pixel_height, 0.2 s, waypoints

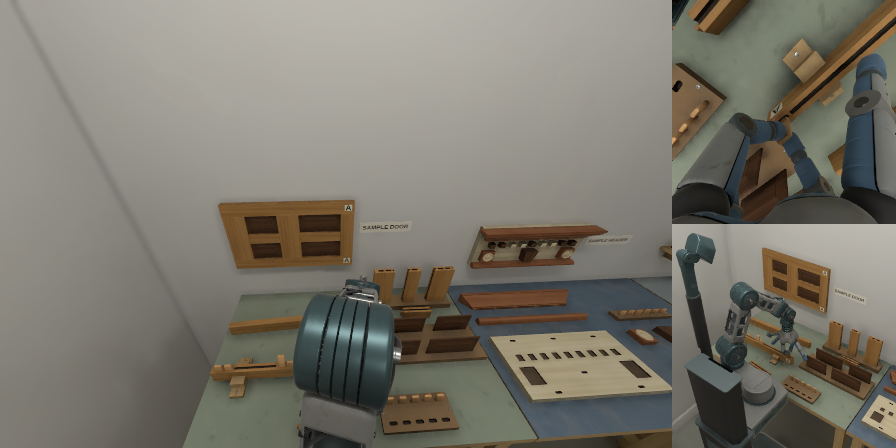R 59 683 374, 0 100 7, -6 -7 100, 0, tips 0 -9 155, 109 0 150, 0 10 157, -105 0 153. Base. Camera 784, 0 52 86, 100 0 0

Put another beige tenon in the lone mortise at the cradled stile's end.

R355354093502500500500t500533473i500500500m500449443r500500500 B500500500
